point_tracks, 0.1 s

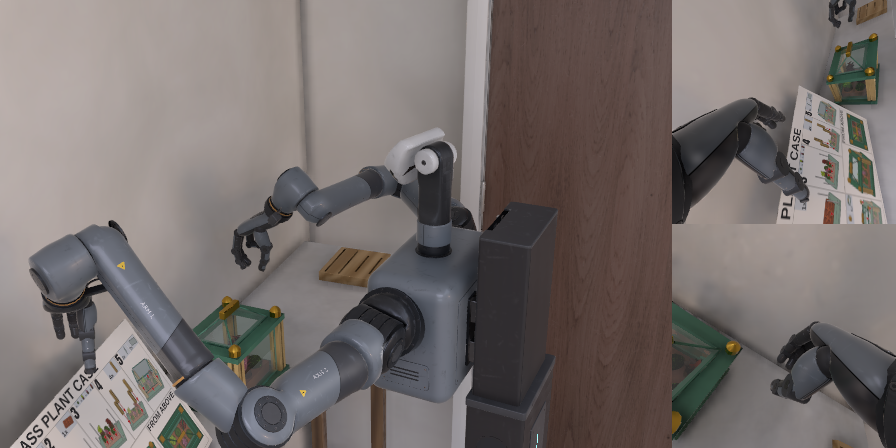R -188 89 1832, 1 92 38, -91 -16 39, 26, tips 17 25 123, 25 68 124, 6 68 124, -13 40 67. L -404 198 1304, 2 92 40, 37 36 -85, 96, tips 17 13 122, 29 -106 123, 6 -107 125, -18 -107 121. Camera 1015, -3 -92 -39
0: (249.7, 213.2, 1.786)
1: (261.1, 264.1, 1.823)
2: (243.5, 260.5, 1.841)
3: (0.017, 0.025, 0.123)
4: (0.025, 0.068, 0.124)
5: (0.006, 0.068, 0.124)
6: (-0.013, 0.040, 0.067)
10: (73.4, 279.7, 1.256)
11: (88.7, 364.2, 1.254)
12: (81.2, 328.6, 1.354)
13: (0.017, 0.013, 0.122)
14: (0.029, -0.106, 0.123)
15: (0.006, -0.107, 0.125)
16: (-0.018, -0.107, 0.121)

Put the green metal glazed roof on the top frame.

0: (257.3, 206.8, 1.840)
1: (268.6, 256.3, 1.877)
2: (251.3, 253.0, 1.896)
5: (0.006, 0.067, 0.124)
6: (-0.013, 0.040, 0.066)
10: (73.7, 279.5, 1.256)
11: (88.9, 364.0, 1.254)
12: (81.4, 328.4, 1.353)
